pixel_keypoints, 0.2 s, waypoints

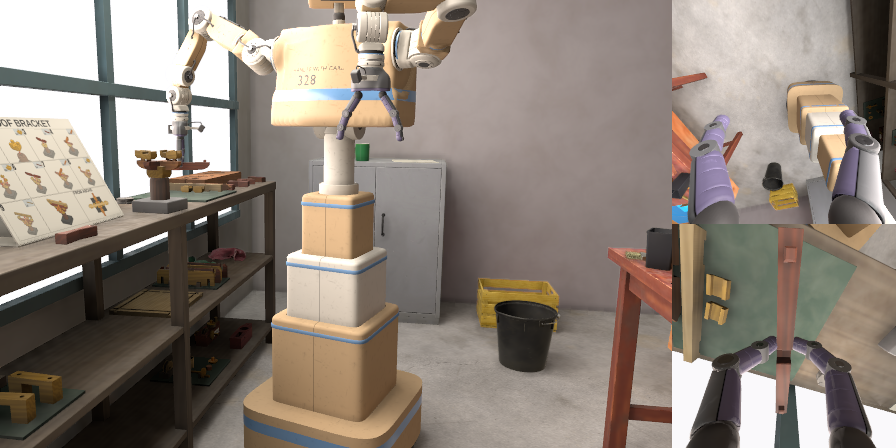R -559 -221 2023, -3 98 19, 15 19 -97, 12, tips 0 -14 145, 0 15 146. L 77 -206 1289, -1 99 17, -90 -9 43, 126, tips 0 75 146, 0 -74 147. Base. Camera 1078, 1 -99 -17

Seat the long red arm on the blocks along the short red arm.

R344357500346407497345408502t500530483i500457471 L534285500504364500562366500 B500500500
